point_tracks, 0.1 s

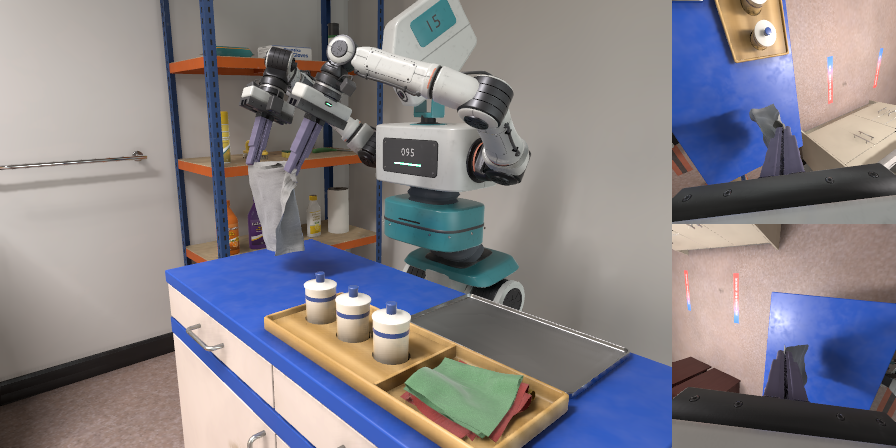R -202 -154 1191, -24 97 -9, 74 24 62, 2. L -93 -120 1044, -43 89 15, -74 -25 -62, 2. Base. Camera 404, -1 -97 -24
0: (264.7, 113.3, 1.201)
1: (248.3, 158.4, 1.184)
2: (256.0, 161.4, 1.198)
10: (315.2, 115.0, 1.026)
11: (287.3, 165.3, 1.037)
12: (295.6, 168.6, 1.051)
base: (0.000, 0.000, 0.000)

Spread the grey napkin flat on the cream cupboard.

0: (263.6, 104.6, 1.173)
1: (244.2, 149.4, 1.151)
2: (252.6, 153.3, 1.166)
10: (315.4, 104.5, 0.997)
11: (285.3, 155.4, 1.005)
12: (292.8, 159.1, 1.017)
